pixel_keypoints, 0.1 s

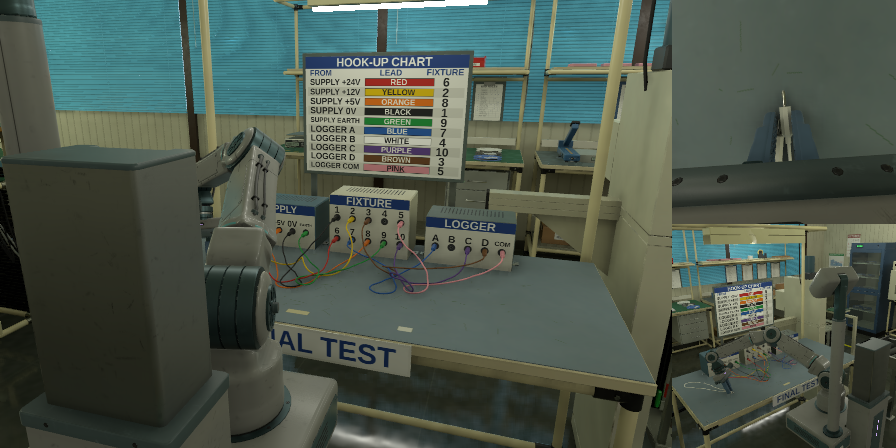R -339 108 1241, 10 99 -8, -96 7 -28, 15. Base. Camera 466, 0 -96 -28

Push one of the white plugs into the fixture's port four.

R364492500372560498364563502 B500500500
